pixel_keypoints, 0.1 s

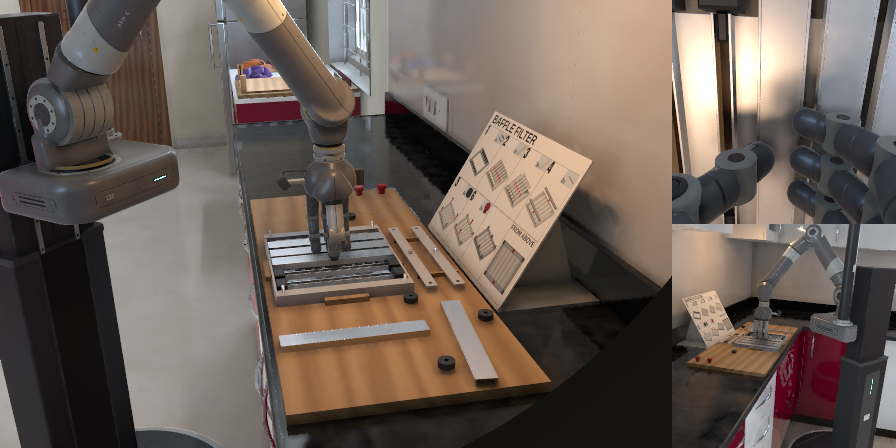R -7 41 1357, 3 94 35, -17 -34 92, 10, tips 0 -19 176, 30 15 178, 0 15 178, -30 14 179. Base. Camera 586, -3 -93 -36

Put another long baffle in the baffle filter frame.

R493443500497535498494524502t500499499i500504500m500504500r500504499
